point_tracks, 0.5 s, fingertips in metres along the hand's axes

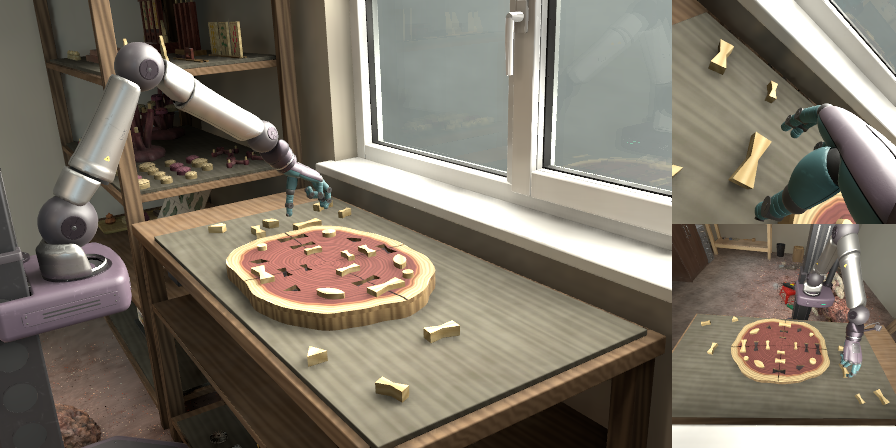R -76 -44 1747, 7 95 30, 85 -22 49, 89, tips 15 -5 125, 24 99 125, 6 99 125, -10 40 66, -22 39 60. Base. Camera 582, -6 -95 -31
0: (302.0, 161.5, 1.710)
1: (287.6, 210.7, 1.720)
2: (323.7, 202.1, 1.773)
3 thumb: (0.015, -0.005, 0.125)
4 index: (0.024, 0.099, 0.125)
5 middle: (0.006, 0.099, 0.125)
6 ring: (-0.010, 0.040, 0.066)
7 little: (-0.022, 0.039, 0.060)
base: (0.000, 0.000, 0.000)

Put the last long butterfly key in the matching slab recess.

0: (301.5, 167.3, 1.733)
1: (287.2, 215.8, 1.743)
2: (322.6, 207.0, 1.798)
4 index: (0.024, 0.100, 0.125)
7 little: (-0.021, 0.039, 0.059)
